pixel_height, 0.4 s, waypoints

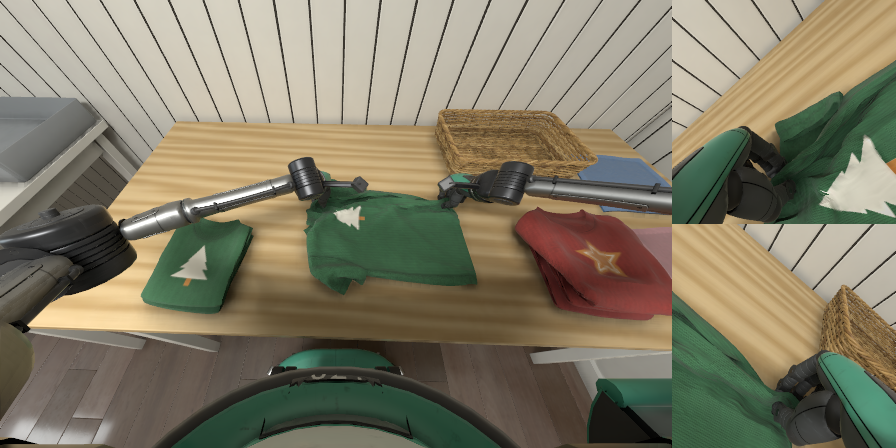R 306 483 402, 0 100 2, 5 -2 100, 0, tips 19 47 121, 23 61 125, 4 59 125, -13 55 122, -28 57 109. L -35 482 408, -1 100 2, -6 2 -100, 0, tips 17 -45 122, 19 -61 126, 5 -58 125, -12 -54 121, -27 -55 109. Base. Head 0 49. Camera 498, 0 82 57, 100 0 0

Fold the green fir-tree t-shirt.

R446204023499500500500t500523488i497480492m500493497r500501500l500501500 L322202024500500500500t502475487i501521492m500509496r500499500l500500500 B500500500 E500500
